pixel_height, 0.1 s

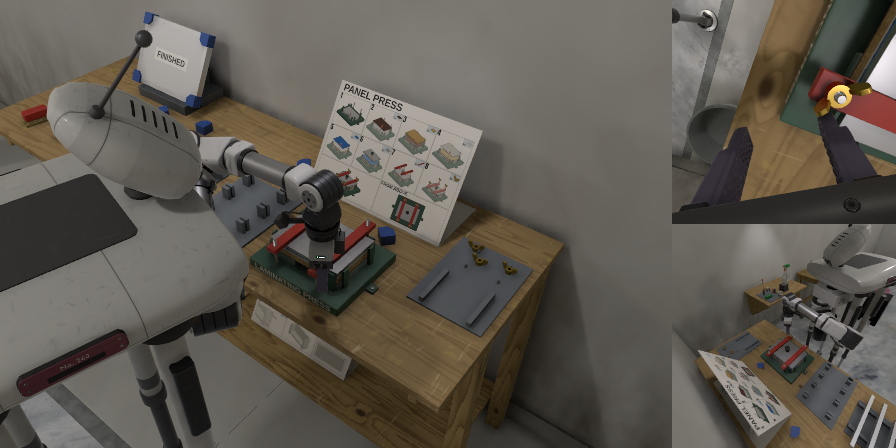R -31 921 921, 0 100 0, 4 0 100, 54. Base. Camera 1029, 0 65 76, 100 1 0

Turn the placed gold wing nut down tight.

R308275108500505500499 B500500500
